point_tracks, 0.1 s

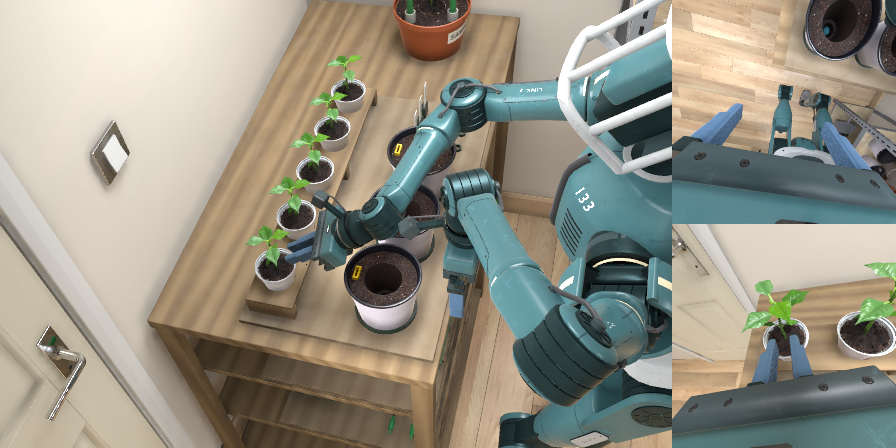R -81 55 1420, -77 31 56, 12 -79 61, 18. L 204 87 1170, 11 62 78, 30 -77 57, 110. Base. Camera 2111, -11 -62 -78
0: (341.1, 232.8, 1.353)
1: (291.3, 259.7, 1.409)
2: (294.5, 243.8, 1.432)
10: (465.7, 231.6, 1.077)
11: (471.7, 245.9, 1.207)
12: (455.2, 312.1, 1.133)
base: (0.000, 0.000, 0.000)

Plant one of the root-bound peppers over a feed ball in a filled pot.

0: (338.7, 233.7, 1.358)
1: (289.2, 260.5, 1.413)
2: (292.4, 244.6, 1.436)
10: (465.7, 231.5, 1.077)
11: (471.7, 245.8, 1.208)
12: (455.3, 312.0, 1.133)
